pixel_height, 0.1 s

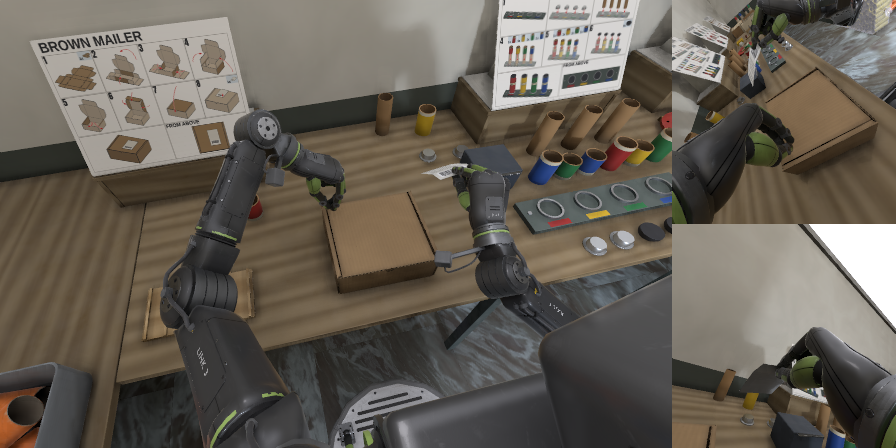R 232 468 458, -17 37 91, 13 -91 39, 0, tips 13 43 125, 16 52 126, 6 45 63, -10 43 55, -22 42 50. L -30 538 444, 6 99 -9, -98 5 -19, 0, tips 16 -44 123, 23 -53 125, 6 -49 125, -10 -41 60, -22 -40 55. Base. Camera 686, -2 81 59, 100 3 0

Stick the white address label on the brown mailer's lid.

R433182217502499501500t505515494i503486494m500500500r500500500l501499501 L331202147498500501500t501498499i500501500m500501499r500500500l501500500 B500500500
